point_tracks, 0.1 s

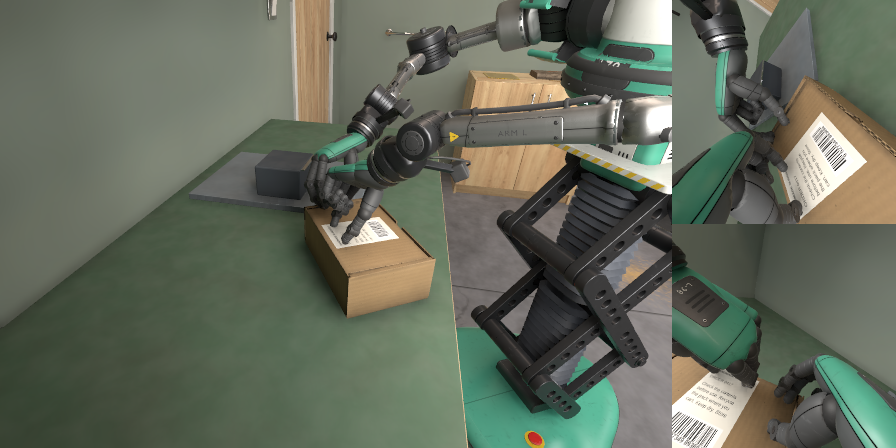R -5 -42 708, -6 99 9, -91 -1 -42, 25, tips 15 26 125, 24 66 126, 6 66 125, -10 40 66, -21 39 60. L 9 6 634, -41 85 33, 35 48 -80, 23, tips 15 -20 124, 15 -73 126, 6 -44 74, -10 -40 66, -22 -39 59. Base. Camera 425, 2 -86 -51
0: (335.9, 135.7, 0.697)
1: (343.1, 201.3, 0.718)
2: (321.2, 200.4, 0.699)
3: (0.015, 0.026, 0.125)
4: (0.024, 0.066, 0.126)
5: (0.006, 0.066, 0.125)
6: (-0.010, 0.040, 0.066)
7: (-0.021, 0.039, 0.060)
10: (372.0, 161.9, 0.594)
11: (345.2, 233.1, 0.617)
12: (335.8, 220.4, 0.651)
13: (0.015, -0.020, 0.124)
14: (0.015, -0.073, 0.126)
15: (0.006, -0.044, 0.074)
16: (-0.010, -0.040, 0.066)
17: (-0.022, -0.039, 0.059)
base: (0.000, 0.000, 0.000)

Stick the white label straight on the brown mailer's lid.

0: (336.9, 126.5, 0.695)
1: (353.5, 192.9, 0.726)
2: (311.7, 190.9, 0.689)
3: (0.013, -0.003, 0.123)
4: (0.024, 0.082, 0.126)
5: (0.006, 0.082, 0.126)
7: (-0.021, 0.039, 0.059)
10: (375.5, 151.3, 0.580)
11: (351.8, 228.1, 0.595)
12: (336.2, 209.7, 0.644)
13: (0.015, -0.009, 0.124)
14: (0.016, -0.089, 0.125)
